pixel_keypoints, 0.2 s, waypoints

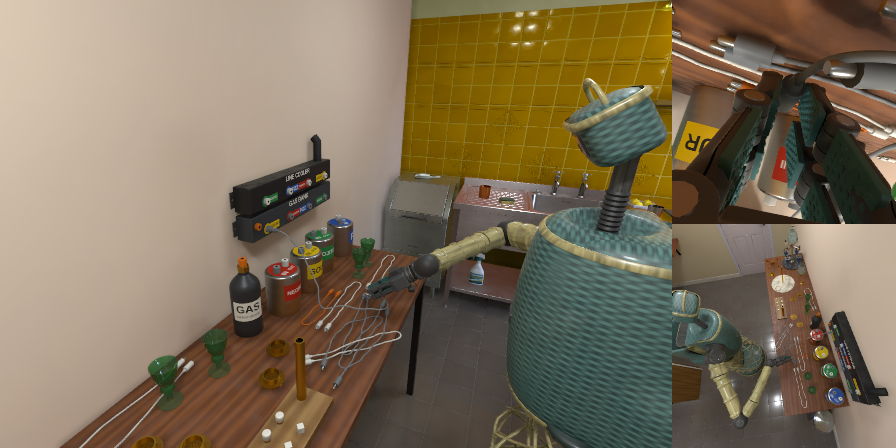R 152 264 1406, -80 48 37, -20 36 -91, 15. Base. Camera 804, 1 -94 -35

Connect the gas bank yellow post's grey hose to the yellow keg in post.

R562563489535581486535586496 B500500500
